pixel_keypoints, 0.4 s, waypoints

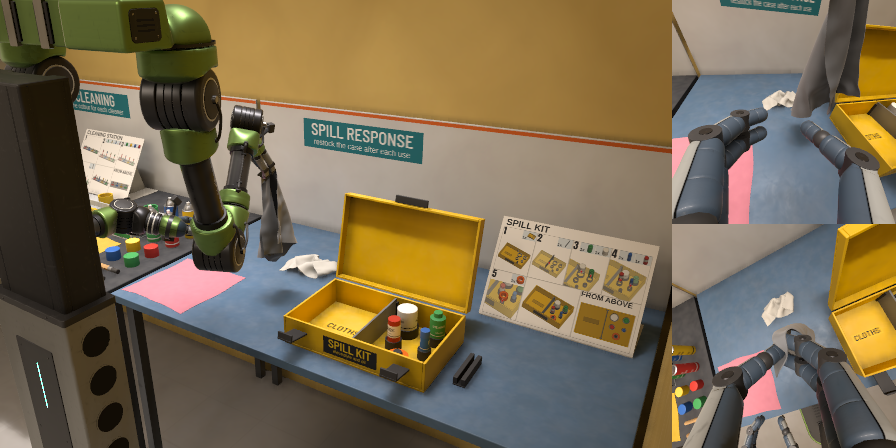R -198 -149 1690, 31 61 73, 64 43 -64, 0, tips 0 -7 146, 12 3 147, -12 1 147. L -372 15 1708, 69 7 72, 68 27 -68, 36, tips 0 27 146, 12 -26 146, -12 -26 147. Base. Camera 1736, -1 -93 -38

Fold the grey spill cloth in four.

R407371522426414518429418517t500522487i500481490m500482490 L354502493392507503384502494t500491498i500506498m500506498 B500500500
